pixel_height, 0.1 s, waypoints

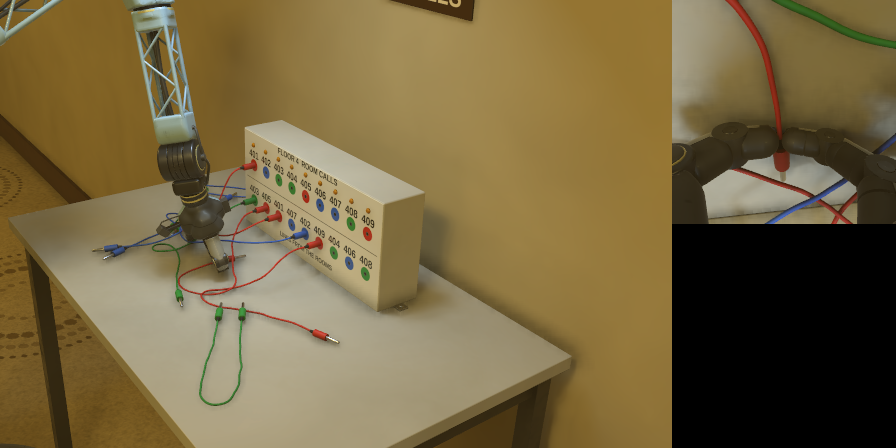R -242 885 1628, 23 96 16, -40 -6 91, 2, tips 0 -16 156, 30 123 158, 0 9 159, -30 121 161. Base. Camera 888, 1 43 90, 100 -3 0

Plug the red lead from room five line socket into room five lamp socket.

R217263001500498500498t500507497i500495504m500488493r500495504 B501500500
